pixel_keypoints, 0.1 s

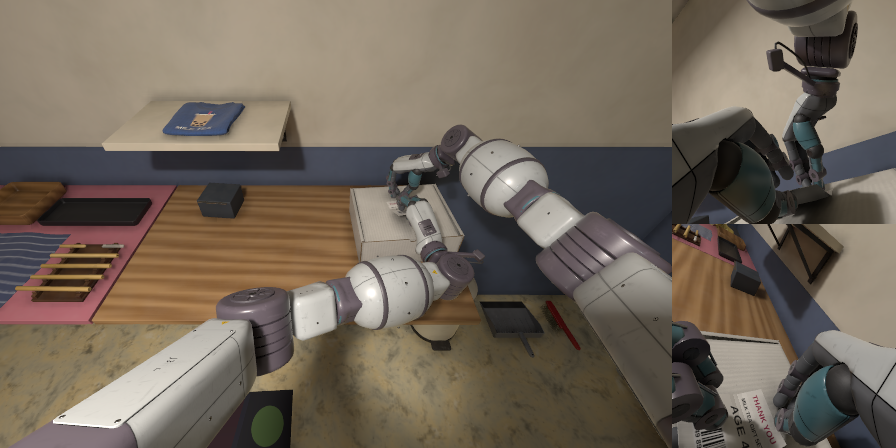R 204 -99 983, -10 69 72, -81 -47 34, 1, tips 19 48 152, 30 70 155, 6 70 155. L 214 -36 885, -13 -20 97, 34 91 23, 15, tips 21 -40 153, 30 -76 155, 6 -75 155. Base. Head 0 43. Camera 1504, 0 -73 -68

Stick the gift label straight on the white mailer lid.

R571410503565457501557451504t499498501i500499499m500501500 L588491500573486499570474501t500498499i500500500m500501499 B500500500 E499500
